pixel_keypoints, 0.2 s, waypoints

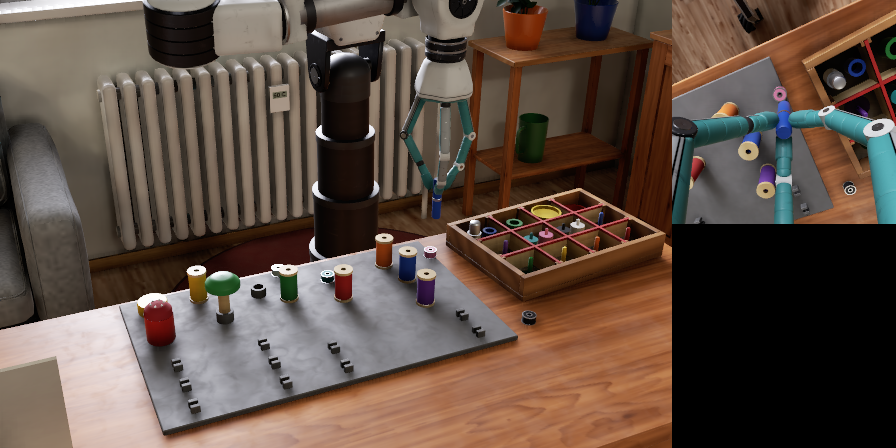R 159 -62 1318, 0 89 46, 87 23 -44, 10, tips 0 -12 198, 10 6 199, -9 5 199. Base. Camera 1534, -1 -89 -46

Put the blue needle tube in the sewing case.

R640326519629432517641435520t500505499i493497497m508496497 B500500500
